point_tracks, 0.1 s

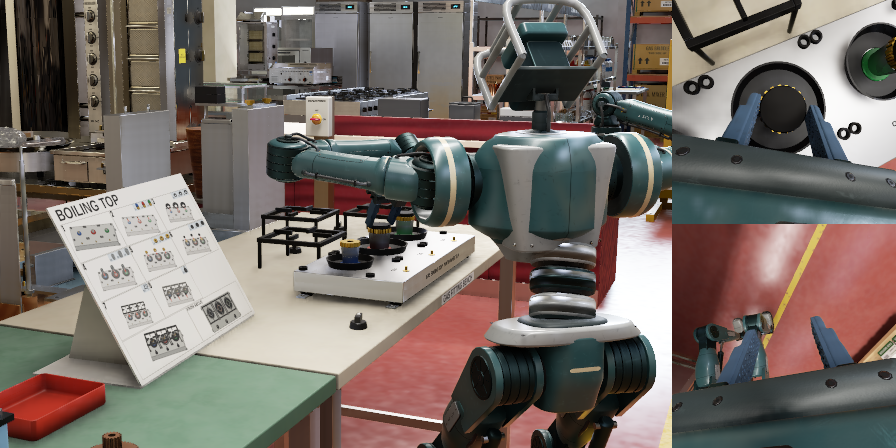R 672 -93 2423, 1 98 18, 97 -5 25, 58. L 106 -9 2295, -27 75 60, 86 -9 50, 51. Base. Camera 1362, 0 -98 -18
0: (605.1, 138.2, 2.401)
1: (589.0, 186.8, 2.413)
2: (617.1, 185.4, 2.432)
10: (395.2, 179.6, 2.223)
11: (392.2, 217.8, 2.313)
12: (367.0, 220.4, 2.277)
base: (0.000, 0.000, 0.000)

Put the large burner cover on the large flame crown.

0: (605.1, 138.2, 2.401)
1: (589.0, 186.8, 2.413)
2: (617.0, 185.4, 2.432)
10: (395.2, 179.5, 2.224)
11: (394.3, 217.6, 2.316)
12: (364.8, 220.6, 2.274)
